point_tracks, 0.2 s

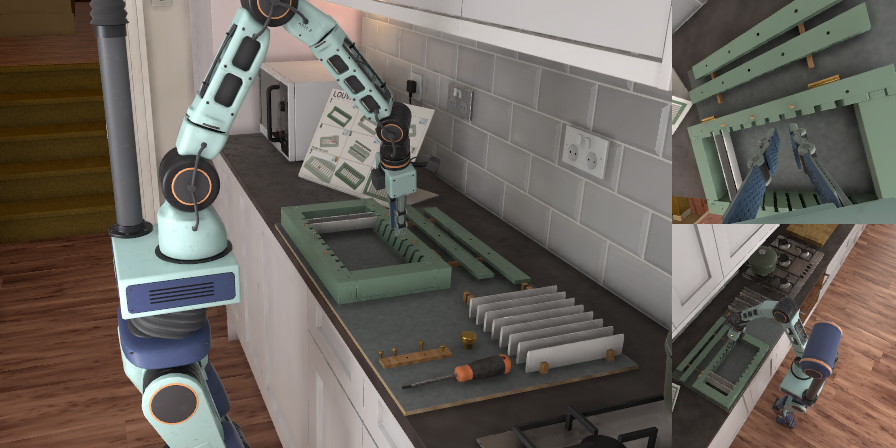R 141 -1 1662, 8 72 69, 30 64 -71, 19. Base. Camera 712, 1 -93 -36
0: (395.3, 182.5, 1.579)
1: (393.7, 217.0, 1.676)
2: (399.8, 228.0, 1.648)
base: (0.000, 0.000, 0.000)

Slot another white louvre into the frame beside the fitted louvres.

0: (416.6, 187.4, 1.541)
1: (415.5, 225.5, 1.631)
2: (422.3, 235.8, 1.602)
